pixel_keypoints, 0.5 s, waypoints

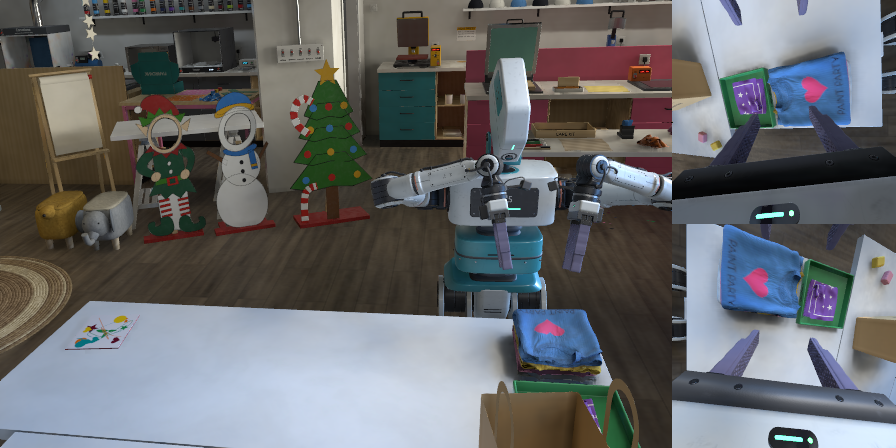R 440 103 1619, 15 99 -3, -18 0 -98, 84. L 601 107 1590, -19 98 3, 17 0 99, 85. Base. Camera 1725, -4 -93 -35

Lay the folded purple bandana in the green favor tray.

R652475536656538539659542536 L735477536723541538731545535 B500500500
